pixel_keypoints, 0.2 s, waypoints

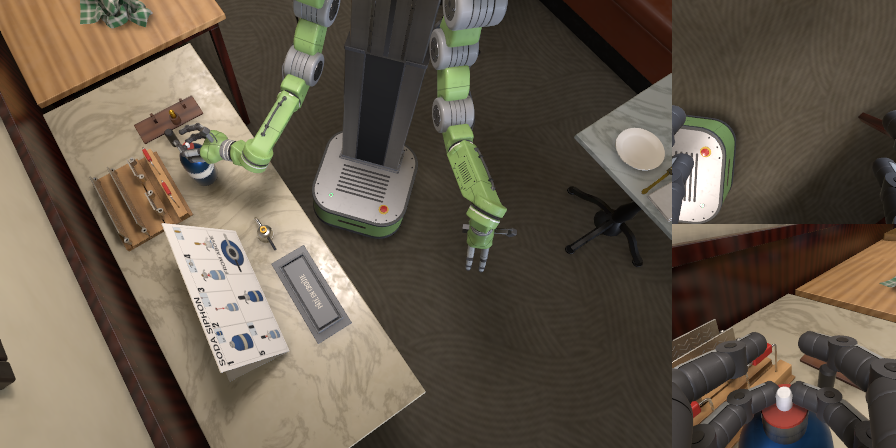R -448 -244 1319, -91 -23 35, 34 -89 32, 20, tips 18 -18 147, 18 18 146, -18 10 143, -18 -11 144. L 420 61 1335, 19 36 91, -19 92 -33, 126, tips 18 73 147, 18 -73 147, -18 -73 147, -18 73 147. Base. Camera 2180, 0 -34 -94

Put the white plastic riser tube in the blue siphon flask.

R381385500344386499352365501t500497500i500504500m500484489r500516489 L643508500i500500500m500500500r500500500 B500500500
